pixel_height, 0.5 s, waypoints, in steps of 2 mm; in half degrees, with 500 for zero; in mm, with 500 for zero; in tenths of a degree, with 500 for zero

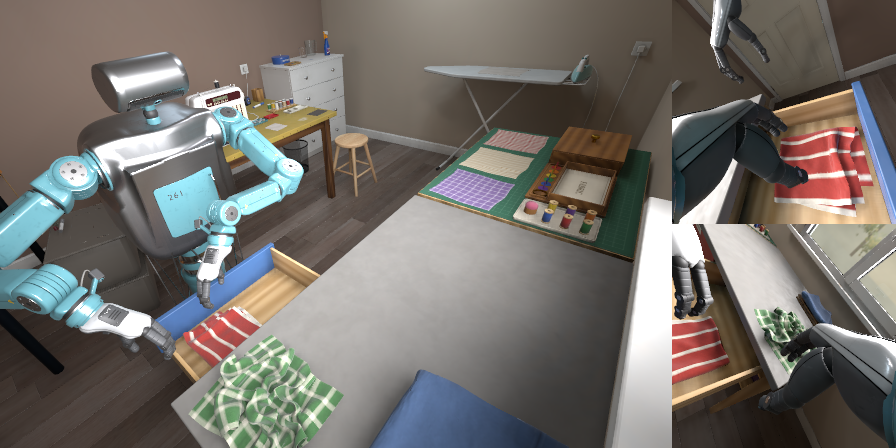R -434 579 397, 5 100 0, 99 -5 -15, 70, tips 15 4 125, 21 89 126, 4 90 125. L -382 639 611, -11 99 2, 15 0 99, 69, tips 15 -7 125, 21 -91 126, 4 -93 125. Base. Camera 1461, -4 58 81, 100 7 0

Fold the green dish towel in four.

R150347441500500500499t500499499i500500500m500500500 L245272439496454488502t500503499i500502500m500504500 B500500500
